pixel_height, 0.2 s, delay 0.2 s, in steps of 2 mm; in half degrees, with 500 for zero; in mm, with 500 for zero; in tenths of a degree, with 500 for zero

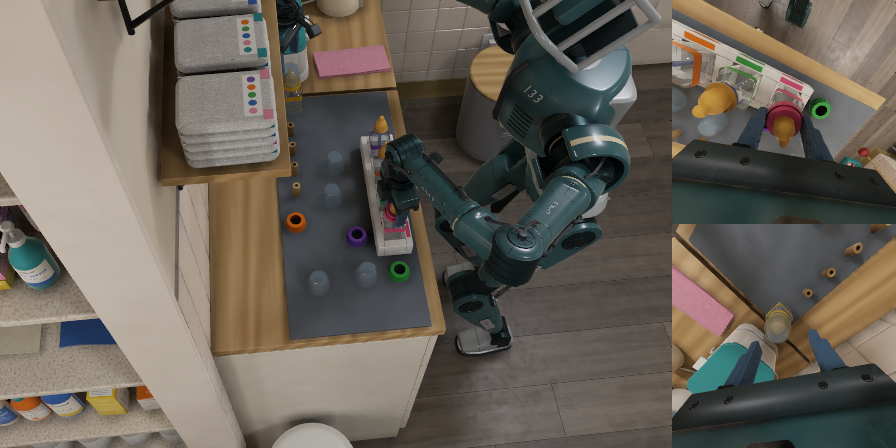R -101 1206 1199, 0 100 0, -40 0 -91, 66. L 147 1279 817, 0 100 -1, 31 -1 -95, 46. Base. Camera 2290, 1 85 52, 100 -1 0

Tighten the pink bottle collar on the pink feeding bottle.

R286057542 L395210505500601499492 B500500500
